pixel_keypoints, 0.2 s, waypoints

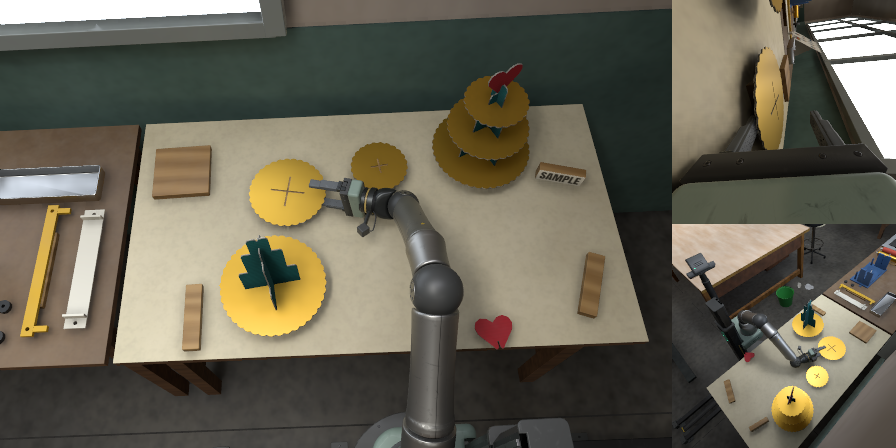R -47 -79 1448, -95 -16 27, -16 -47 -87, 74. Base. Camera 1314, -3 -44 -90

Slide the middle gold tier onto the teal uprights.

R525462500483465500476437500 B501500500
